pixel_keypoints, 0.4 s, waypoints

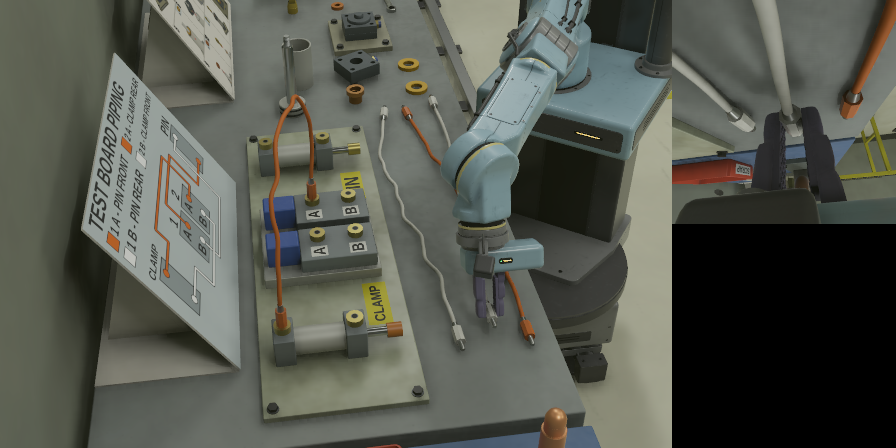R 202 113 1240, 8 97 23, 99 -9 6, 12. Base. Camera 909, -5 -78 -63

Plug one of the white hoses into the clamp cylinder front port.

R608432478600569456615569457 B500500500
